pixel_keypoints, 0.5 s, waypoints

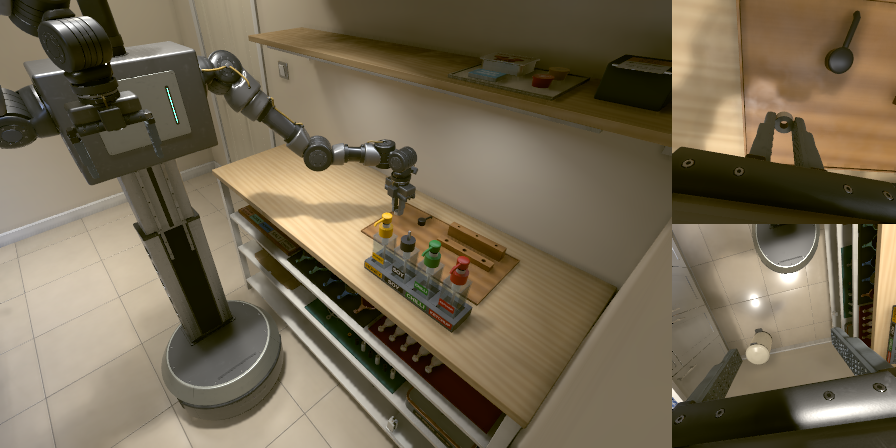R -412 -125 681, 2 79 61, 75 -41 51, 110. L 230 -52 1282, 3 79 62, 56 50 -67, 21. Base. Camera 819, -2 -79 -61

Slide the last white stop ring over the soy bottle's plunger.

R266314498256422499325391499 L578444319576497330572489330 B500500500
